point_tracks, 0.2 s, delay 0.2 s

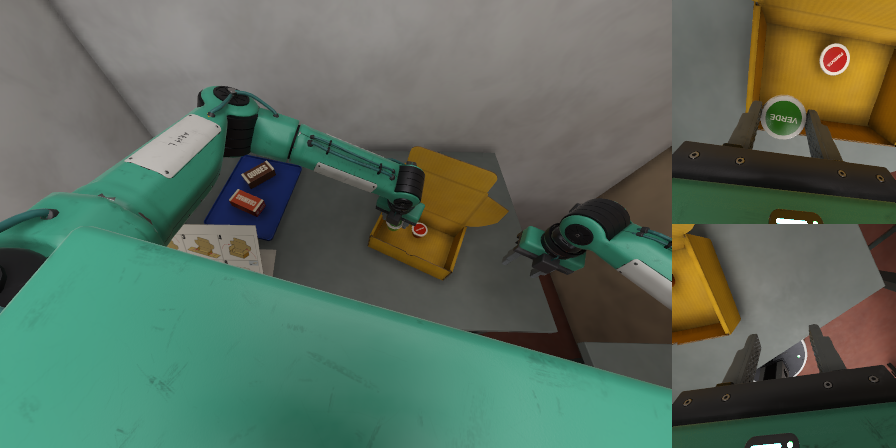R 443 101 653, 0 48 88, 87 43 -24, 55. L 170 -12 780, 10 33 94, 88 42 -24, 49. Base. Camera 817, 0 -49 -87
0: (555.7, 244.2, 0.548)
1: (504.0, 257.7, 0.662)
2: (536.4, 272.4, 0.644)
10: (399.8, 202.0, 0.667)
11: (405.8, 224.0, 0.771)
12: (383.4, 213.9, 0.788)
base: (0.000, 0.000, 0.000)

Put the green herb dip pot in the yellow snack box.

0: (555.7, 244.3, 0.548)
1: (504.0, 257.8, 0.662)
2: (536.4, 272.5, 0.644)
10: (423.1, 224.7, 0.703)
11: (425.8, 242.6, 0.808)
12: (404.3, 233.0, 0.824)
